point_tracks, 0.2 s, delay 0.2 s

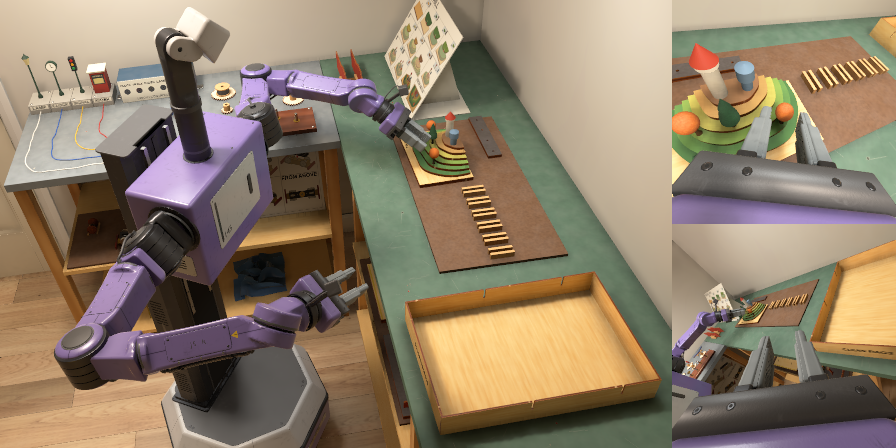R 33 111 1279, 65 -28 71, 62 74 -27, 30. L 239 -227 1878, 80 58 11, -37 64 -67, 33. Base. Camera 2053, -6 -74 -67
0: (309.3, 305.3, 1.194)
1: (344.2, 272.0, 1.286)
2: (360.7, 292.1, 1.272)
10: (387.3, 114.6, 1.864)
11: (419.2, 146.2, 1.860)
12: (424.6, 135.4, 1.896)
base: (0.000, 0.000, 0.000)

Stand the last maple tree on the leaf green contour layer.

0: (309.6, 305.5, 1.194)
1: (344.5, 272.1, 1.286)
2: (361.0, 292.3, 1.272)
10: (384.4, 79.7, 1.825)
11: (416.9, 112.0, 1.821)
12: (422.6, 101.7, 1.856)
